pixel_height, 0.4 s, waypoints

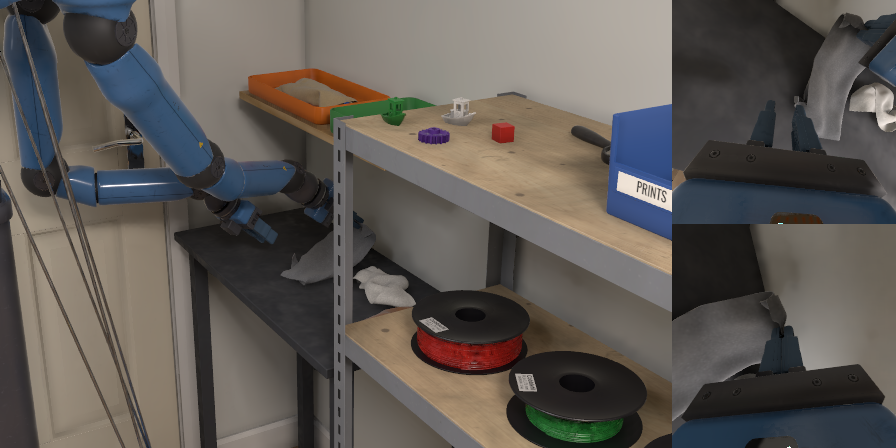R 43 795 2070, 67 62 40, 53 -78 31, 4. L -162 823 2047, 61 70 37, 67 -20 -72, 26. Base. Camera 899, 0 36 93, 100 0 0

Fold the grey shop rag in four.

R354220104500500500498 L274239067518516501500 B500500500
